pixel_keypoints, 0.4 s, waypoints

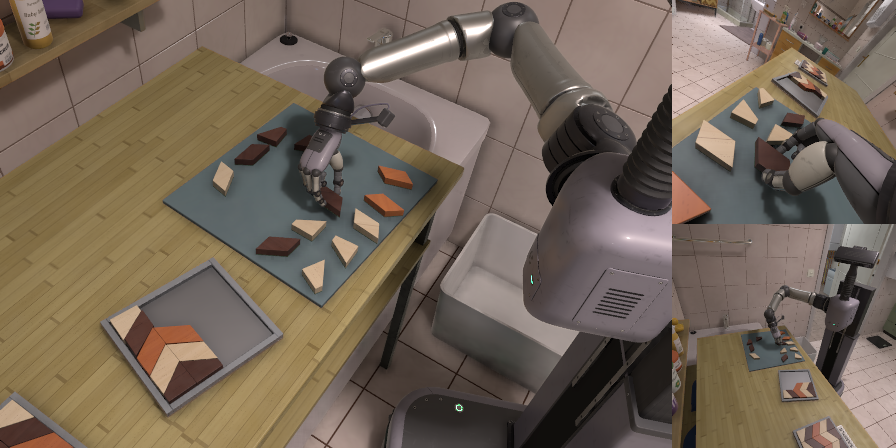R -13 -48 1073, 16 79 59, -67 53 -53, 15, tips 13 18 104, 13 54 105, 6 37 60, -9 34 53. Base. Camera 1618, 8 -66 -75

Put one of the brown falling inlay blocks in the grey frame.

R457372460474466453463472464t501512497i502489496m500500496r500500498 B500500500
